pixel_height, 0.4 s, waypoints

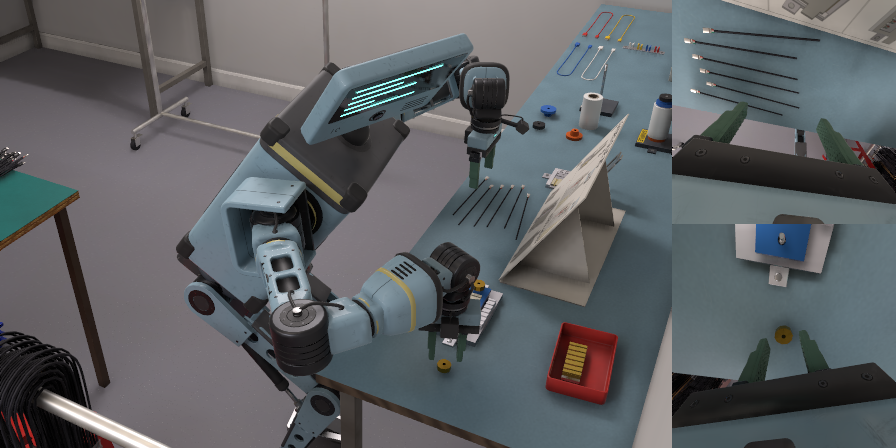R 191 1047 1103, -1 100 0, 99 1 -11, 42. L 334 957 1630, 1 100 -1, -47 0 -88, 97. Base. Camera 1091, -1 56 83, 100 2 0

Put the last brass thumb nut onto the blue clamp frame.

R443362020500476500500 L481172134 B500500500
